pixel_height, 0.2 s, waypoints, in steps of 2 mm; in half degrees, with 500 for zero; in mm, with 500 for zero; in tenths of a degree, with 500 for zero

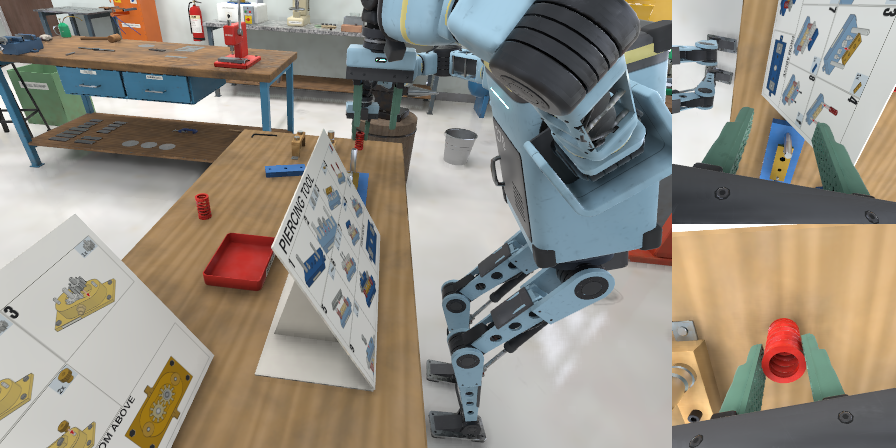R 111 493 1309, 0 100 0, 100 0 6, 33. L 82 219 667, 1 100 0, -99 1 12, 54. Base. Camera 1380, 3 56 83, 100 -5 0

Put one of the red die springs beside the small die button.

R360124477499500500467 L374119580500500500500 B500500500
